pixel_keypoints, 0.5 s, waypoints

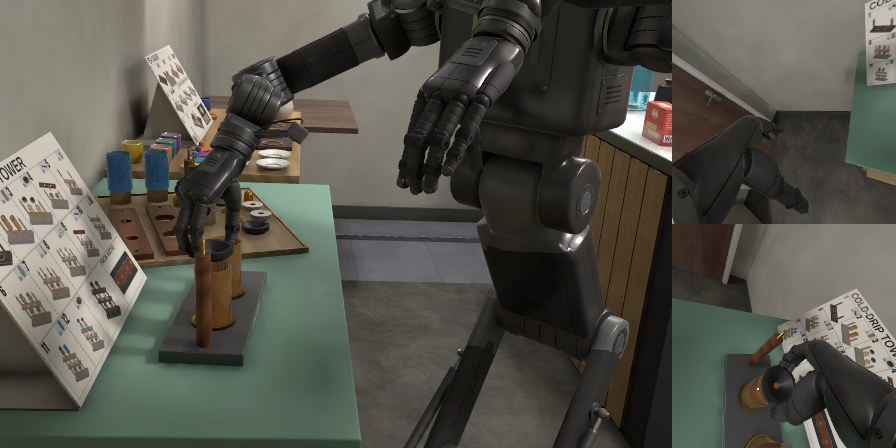R -182 30 1092, -4 95 32, -60 23 -77, 53, tips 14 13 124, 24 80 125, 7 80 125, -10 43 56, -22 42 51. L 113 -57 773, -5 95 32, 69 -20 70, 96, tips 15 12 123, 21 -106 124, 4 -106 125, -13 -107 122, -28 -104 102. Base. Camera 528, 4 -95 -31

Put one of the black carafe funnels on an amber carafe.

R376420502390530496362544507t501515498i499492499m500493499r500500500l500500500 L617242501637404501572429501 B500500500
